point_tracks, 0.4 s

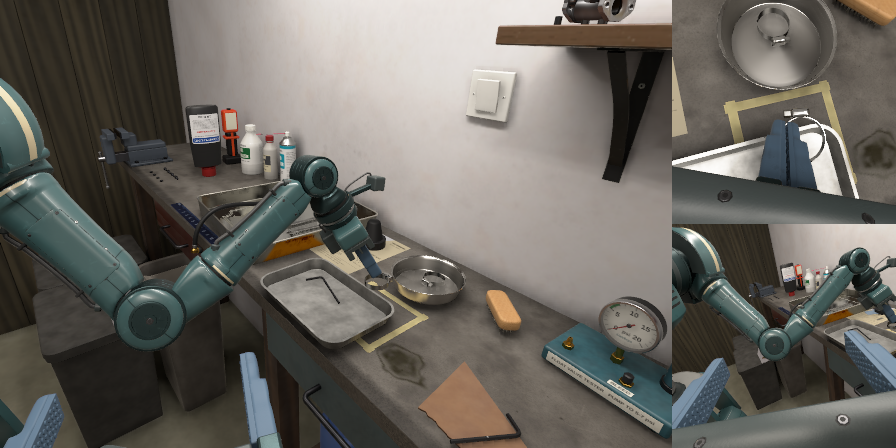R -117 111 252, -30 -34 89, 95 -13 28, 110. L 66 80 705, 49 75 45, 22 40 -89, 1. Camera 445, 3 -91 -42
0: (117.6, 633.7, 0.145)
1: (35.5, 422.7, 0.234)
2: (255.3, 372.4, 0.270)
10: (339.8, 217.4, 0.650)
11: (373.8, 270.6, 0.695)
12: (370.3, 264.8, 0.714)

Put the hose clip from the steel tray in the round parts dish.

0: (117.8, 634.0, 0.145)
1: (35.5, 422.9, 0.234)
2: (255.3, 372.6, 0.270)
10: (378.7, 215.1, 0.693)
11: (407.6, 264.1, 0.743)
12: (403.1, 258.9, 0.761)
